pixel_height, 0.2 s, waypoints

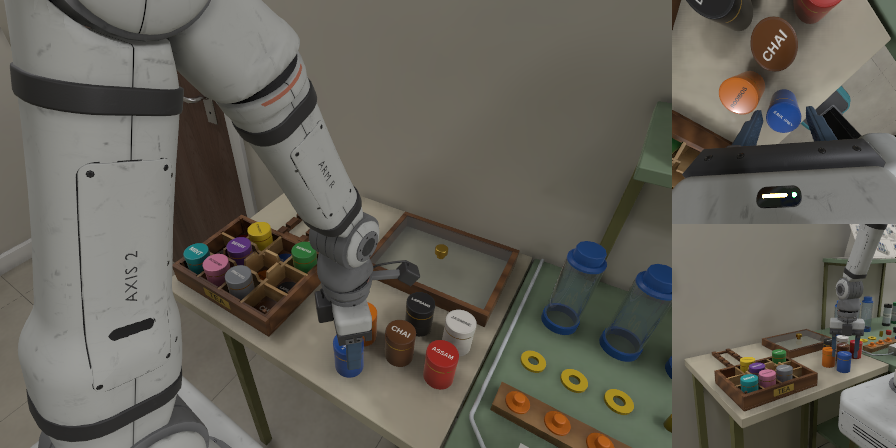R -5 563 399, 0 100 0, 18 0 -98, 62. Base. Camera 627, -3 63 78, 100 5 0

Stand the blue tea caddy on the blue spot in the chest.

R348341064500500501481 B500500500
